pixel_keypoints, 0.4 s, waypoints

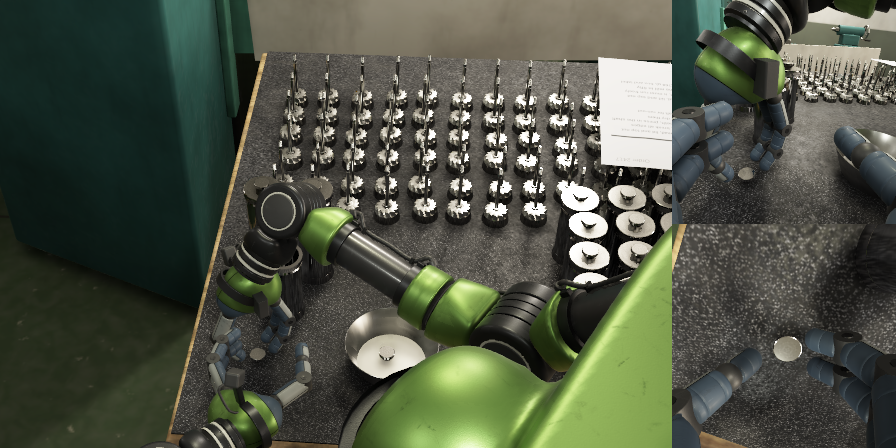R -115 172 1478, 2 74 67, 87 -35 36, 31, tips 0 -25 145, 12 23 146, -12 24 147. L -90 161 1358, 19 -65 73, 98 12 -15, 72, tips 0 45 145, 12 -44 147, -12 -44 147. Camera 1157, -1 -73 -68

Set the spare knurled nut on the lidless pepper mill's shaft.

R413602507401701506436678507t500499500i500500500m500501500 L407793500467691500395676500t500501500i500499500m500500500
